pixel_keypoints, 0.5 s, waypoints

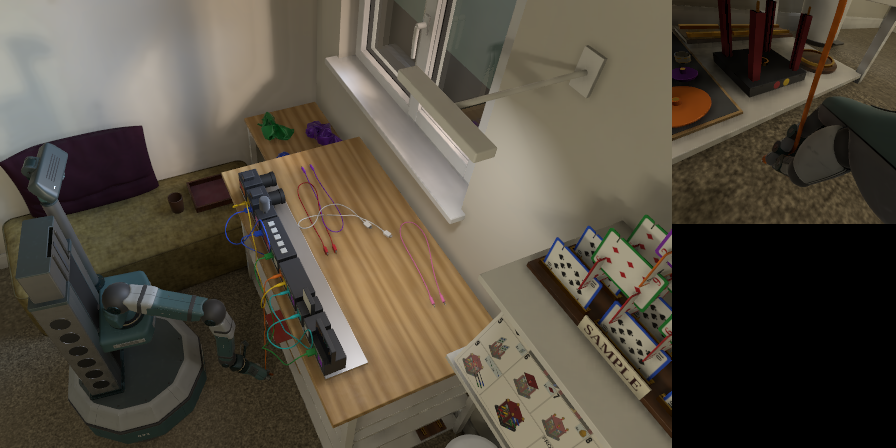R -315 669 2386, 22 29 93, 80 49 -34, 0, tips 14 48 121, 23 48 124, 6 52 125. Base. Camera 2351, 4 -66 -75

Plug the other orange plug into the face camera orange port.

R420718501428717501431721501t504516492i497491496m499489493 B500500500
